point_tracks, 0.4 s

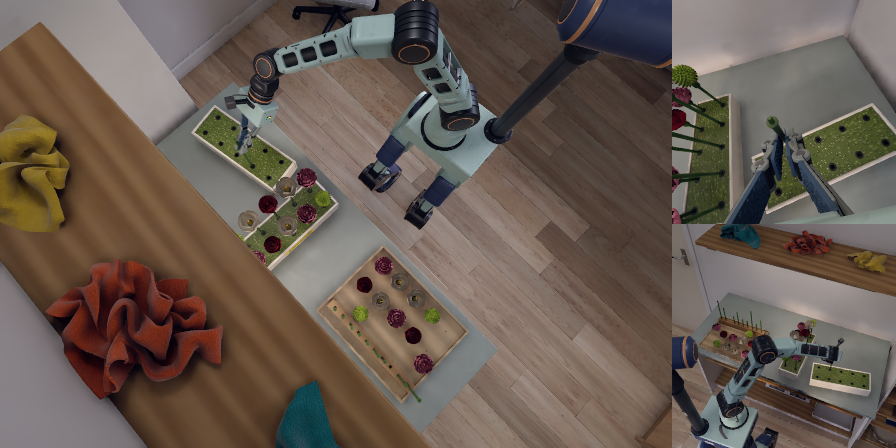R -279 -233 1088, -43 55 71, -70 -71 13, 7. Base. Camera 1260, 0 -18 -98
0: (252.4, 114.0, 1.003)
1: (244.3, 147.9, 1.086)
2: (238.4, 141.9, 1.090)
base: (0.000, 0.000, 0.000)

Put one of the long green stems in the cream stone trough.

0: (254.1, 117.6, 1.025)
1: (245.3, 149.9, 1.109)
2: (240.9, 145.4, 1.111)
